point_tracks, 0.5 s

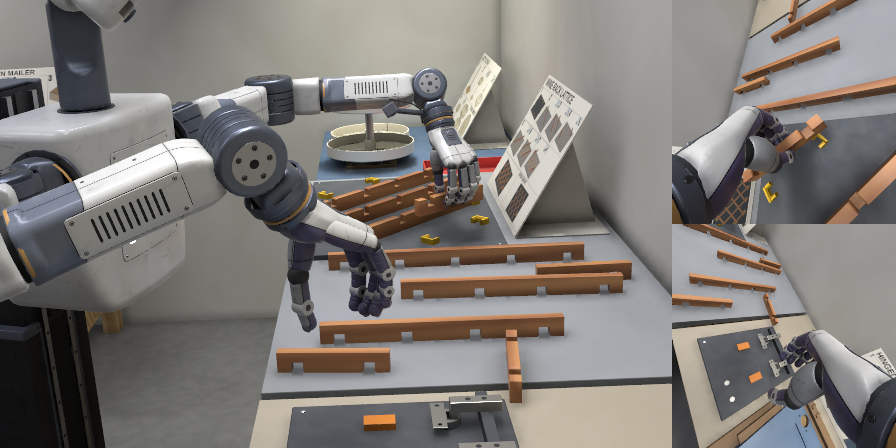R -2 91 967, 6 95 30, 80 -23 56, 50, tips 15 14 125, 21 79 126, 4 79 125, -12 80 122, -27 82 109. L 219 -53 1812, -1 92 39, -46 -35 82, 10, tips 17 -36 125, 22 -63 124, 4 -61 123, -13 -70 122, -27 -72 109. Base. Camera 598, -6 -95 -30
0: (326.5, 200.0, 0.931)
1: (306.8, 317.4, 0.948)
2: (359.2, 299.0, 0.987)
3: (0.015, 0.014, 0.125)
4: (0.021, 0.079, 0.126)
5: (0.004, 0.079, 0.125)
6: (-0.012, 0.080, 0.122)
7: (-0.027, 0.082, 0.109)
10: (448.5, 139.1, 1.764)
11: (440.5, 194.1, 1.824)
12: (448.9, 199.0, 1.799)
13: (0.017, -0.036, 0.125)
14: (0.022, -0.063, 0.124)
15: (0.004, -0.061, 0.123)
16: (-0.013, -0.070, 0.122)
17: (-0.027, -0.072, 0.109)
base: (0.000, 0.000, 0.000)

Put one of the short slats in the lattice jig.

0: (326.2, 199.9, 0.931)
1: (306.3, 317.4, 0.947)
2: (359.1, 299.1, 0.987)
5: (0.004, 0.080, 0.125)
6: (-0.013, 0.081, 0.122)
10: (456.2, 154.5, 1.797)
11: (447.6, 209.3, 1.850)
12: (454.8, 212.3, 1.836)
13: (0.018, -0.059, 0.116)
14: (0.021, -0.052, 0.120)
15: (0.005, -0.051, 0.118)
